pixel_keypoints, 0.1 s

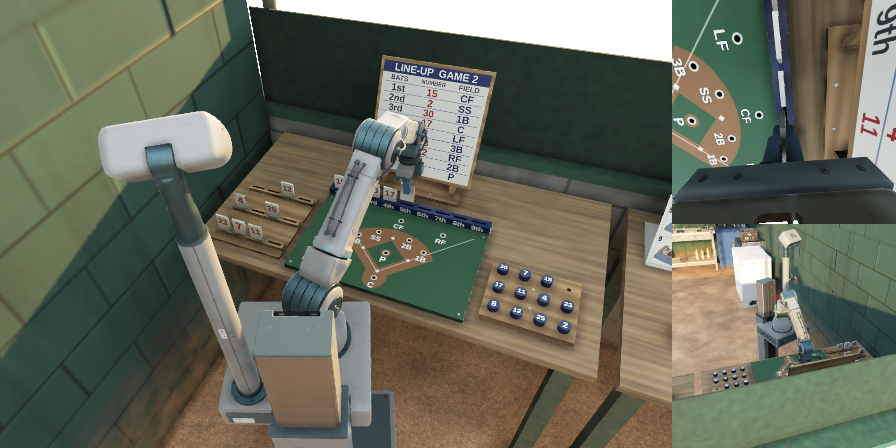R 232 -113 1603, 6 70 71, 41 -67 62, 5. Base. Camera 1990, -5 -70 -71

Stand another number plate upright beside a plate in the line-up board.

R571407507569452509571447505 B500500500
